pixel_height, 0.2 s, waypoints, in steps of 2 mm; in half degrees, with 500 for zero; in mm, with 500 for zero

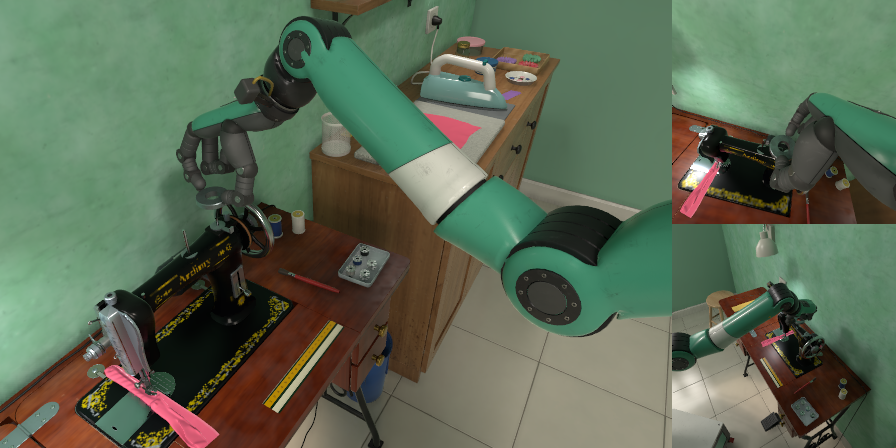R -180 391 572, -19 95 -23, -80 -2 60, 25, tips 25 26 134, 25 88 136, 8 56 79. Camera 1437, 0 61 79, 100 0 0

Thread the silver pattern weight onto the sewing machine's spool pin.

R211196523500498500484t500510497i502490496m500500500
